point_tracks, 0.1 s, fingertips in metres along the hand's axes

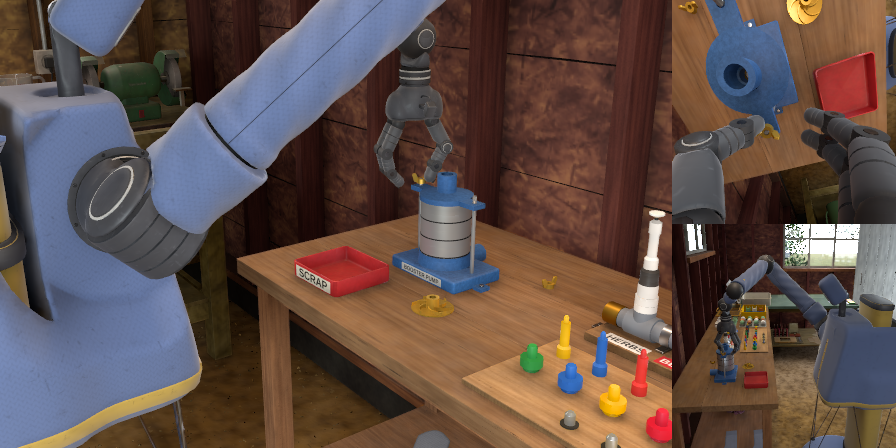R 153 -100 1523, 1 95 33, -97 9 -22, 47, tips 0 -36 177, 15 34 178, -15 34 178. Base. Camera 594, -2 -95 -32
0: (413.2, 112.5, 1.484)
1: (428.0, 171.2, 1.530)
2: (395.8, 173.9, 1.515)
3 thumb: (0.000, -0.036, 0.177)
4 index: (0.015, 0.034, 0.178)
5 middle: (-0.015, 0.034, 0.178)
base: (0.000, 0.000, 0.000)

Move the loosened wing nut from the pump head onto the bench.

0: (414.2, 111.8, 1.492)
1: (429.2, 170.2, 1.538)
2: (397.1, 173.0, 1.523)
3 thumb: (0.000, -0.036, 0.176)
4 index: (0.015, 0.035, 0.178)
